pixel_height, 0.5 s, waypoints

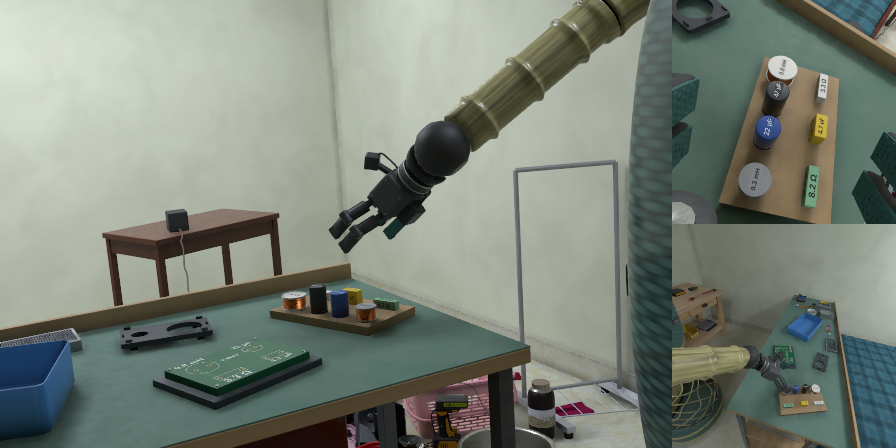R 24 253 1338, -58 64 50, 65 1 76, 112. Camera 421, -1 17 99, 100 8 0

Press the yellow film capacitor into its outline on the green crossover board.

R366232168500500500500
